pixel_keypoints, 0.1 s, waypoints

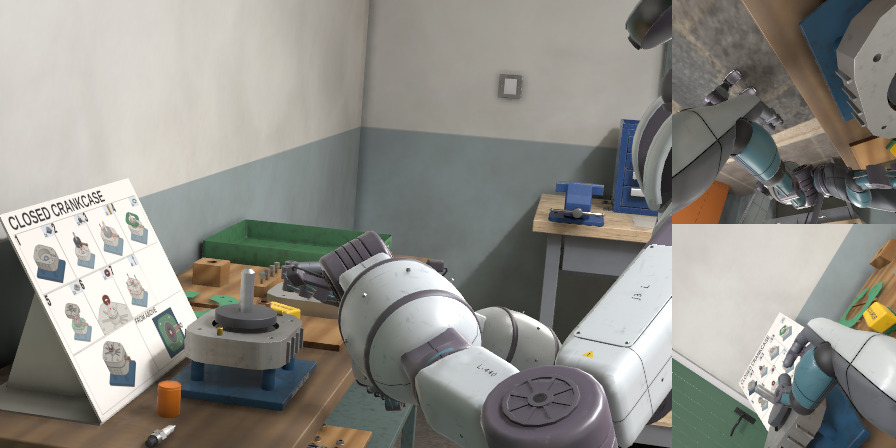R -64 90 1664, -67 -7 -73, -69 -31 66, 4, tips 25 41 134, 26 76 135, 9 55 93. L 75 180 1584, 26 1 97, -6 -100 3, 119, tips 21 14 152, 30 -130 154, 6 -130 154. Base. Camera 1380, 7 -98 -17

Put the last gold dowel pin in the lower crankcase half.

R507583503465590500453578501t500500500i500500500m500500499 L531691499t500500500i500500500m500500500 B501500500
